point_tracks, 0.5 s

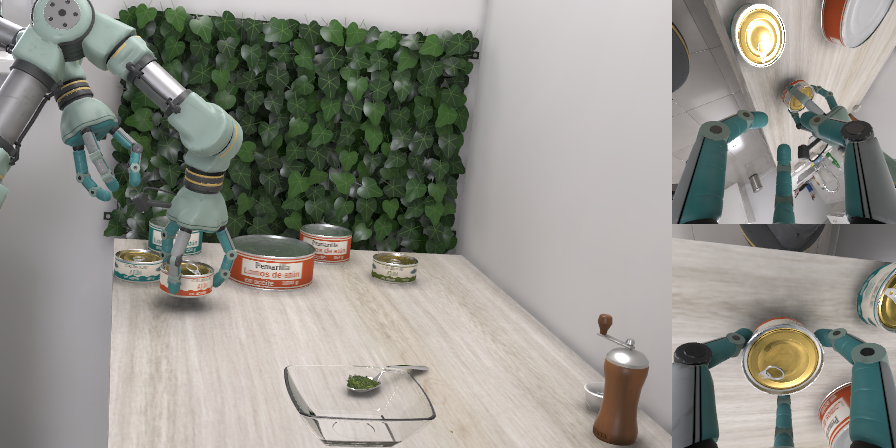R -238 82 1682, -20 93 31, 27 -25 93, 77, tips 0 -47 147, 39 23 146, -40 23 146. L -358 -64 1718, 45 89 -9, 79 -34 50, 44, tips 0 30 146, 25 -15 146, -26 -15 147. Camera 523, 10 -97 -22
0: (198.3, 204.3, 1.645)
1: (173.5, 283.8, 1.637)
2: (197.9, 265.9, 1.727)
3: (0.000, -0.047, 0.147)
4: (0.039, 0.023, 0.146)
5: (-0.040, 0.023, 0.146)
10: (84.2, 118.9, 1.728)
11: (132.8, 177.5, 1.734)
12: (97.8, 190.2, 1.701)
13: (0.000, 0.030, 0.146)
14: (0.025, -0.015, 0.146)
15: (-0.026, -0.015, 0.147)

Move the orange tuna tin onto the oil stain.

0: (169.2, 204.8, 1.675)
1: (151.8, 282.9, 1.668)
2: (159.5, 266.2, 1.747)
3: (0.000, -0.031, 0.144)
4: (0.017, 0.010, 0.140)
5: (-0.018, 0.011, 0.141)
10: (84.2, 118.9, 1.728)
11: (132.8, 177.5, 1.734)
12: (97.9, 190.2, 1.701)
13: (0.000, 0.030, 0.147)
14: (0.026, -0.015, 0.146)
15: (-0.026, -0.015, 0.146)
